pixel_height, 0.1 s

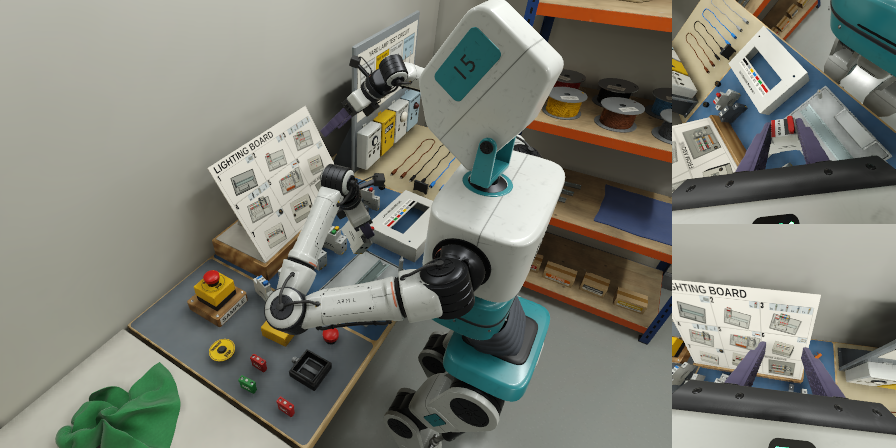R -21 608 1158, -61 74 27, 51 10 85, 66. L 65 771 901, 28 87 40, 38 29 -88, 44. Base. Camera 926, -1 65 76, 100 2 0

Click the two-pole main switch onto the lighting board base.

R332126318500500500500 L363234150502490485490
